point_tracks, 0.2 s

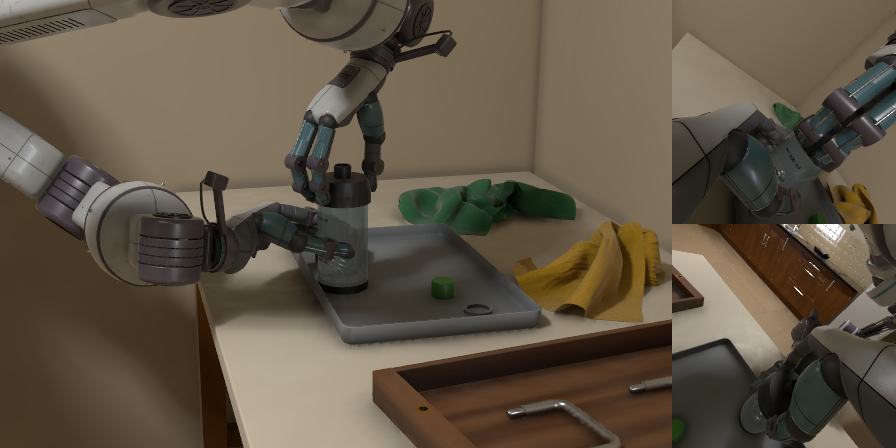R 11 -54 1393, 2 96 29, -78 20 -60, 69, tips 21 13 153, 30 101 155, 6 102 154. L 3 23 1418, 97 20 15, 9 28 -96, 63, tips 22 -17 153, 30 -99 155, 6 -100 155. Camera 498, 0 -96 -29
0: (341.4, 96.0, 1.358)
1: (367.5, 178.1, 1.419)
2: (317.3, 189.4, 1.366)
3: (0.021, 0.013, 0.153)
4: (0.030, 0.101, 0.155)
5: (0.006, 0.102, 0.154)
10: (251.8, 222.1, 1.400)
11: (339.6, 248.6, 1.378)
12: (334.2, 230.8, 1.457)
13: (0.022, -0.017, 0.153)
14: (0.030, -0.099, 0.155)
15: (0.006, -0.100, 0.155)

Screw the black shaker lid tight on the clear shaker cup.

0: (341.8, 98.3, 1.358)
1: (368.1, 183.5, 1.404)
2: (316.7, 188.5, 1.381)
3: (0.023, 0.049, 0.147)
4: (0.029, 0.078, 0.151)
5: (0.007, 0.088, 0.152)
10: (252.5, 222.6, 1.400)
11: (339.7, 247.5, 1.385)
12: (335.3, 232.9, 1.450)
13: (0.023, -0.052, 0.145)
14: (0.030, -0.076, 0.151)
15: (0.006, -0.087, 0.152)
